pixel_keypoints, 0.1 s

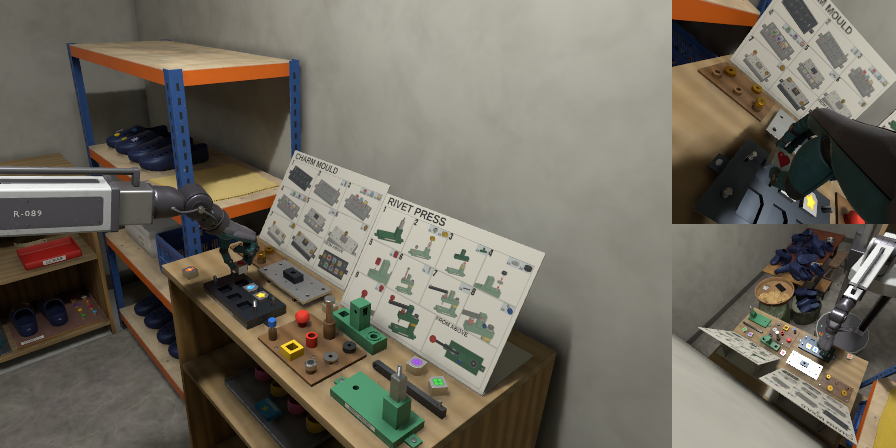R -248 98 1312, -1 91 41, 75 -26 60, 27, tips 15 27 121, 23 69 123, 6 69 123, -8 28 65, -17 31 57. Base. Camera 704, 1 -91 -40

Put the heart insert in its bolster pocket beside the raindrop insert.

R401505504398571507410565500t501516495i499491498m500492497r500500498l500500501 B500500500
